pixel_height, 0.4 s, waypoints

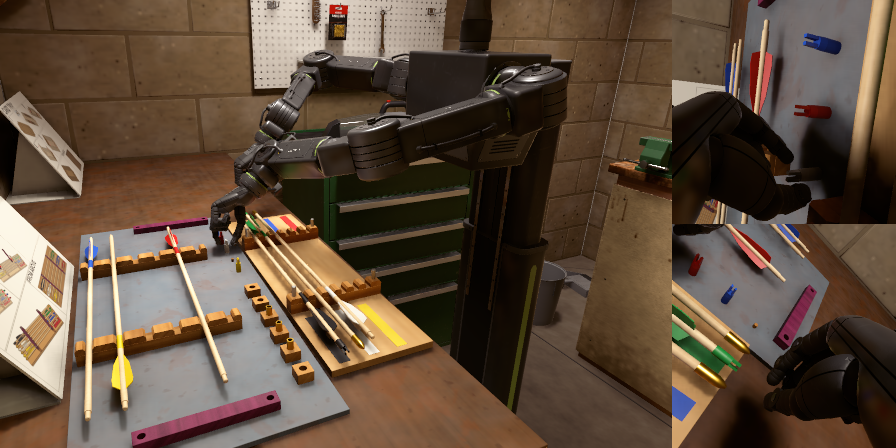R -213 363 1163, 1 100 0, -90 0 -43, 0, tips 13 36 105, 20 53 105, 5 43 106, -8 34 56, -18 33 50. L -232 409 950, -4 87 -50, 100 0 -8, 10, tips 13 -23 105, 13 -56 105, 5 -36 62, -8 -34 55, -18 -33 50. Base. Camera 445, 0 36 93, 100 -1 0

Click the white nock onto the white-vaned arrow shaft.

R249189082t500501500i500493500m500498500r499500499l500500499 L225244025500500500499t500500500i500500500m501500500r500500500l500500500 B500500500
